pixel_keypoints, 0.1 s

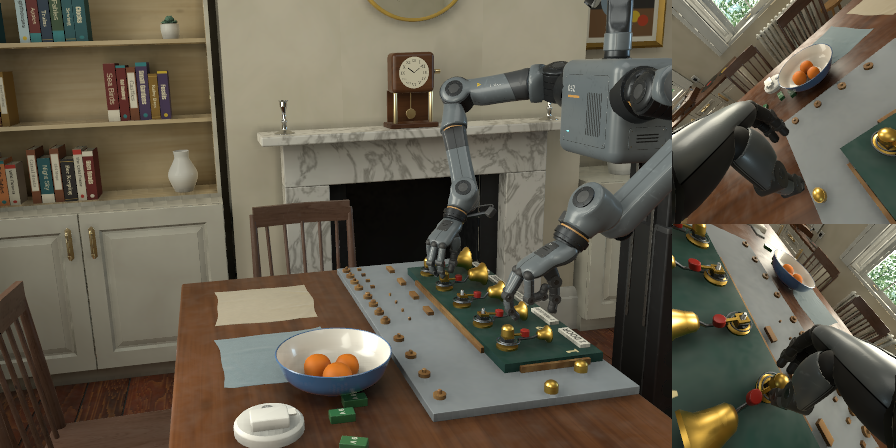R 293 124 1798, 3 97 24, -72 19 -67, 31, tips 17 23 123, 26 70 124, 6 71 124, -13 41 64. L 373 159 1271, 3 97 24, 98 -7 18, 63, tips 17 -7 124, 27 -86 125, 6 -87 125, -13 -40 67. Base. Camera 654, -3 -97 -24

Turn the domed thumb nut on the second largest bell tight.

R607503501609563506605573495t500500500i500500500m500500500r500499503 L697533500715620500673627500t500500500i500500500m500499500r500500499 B500500500
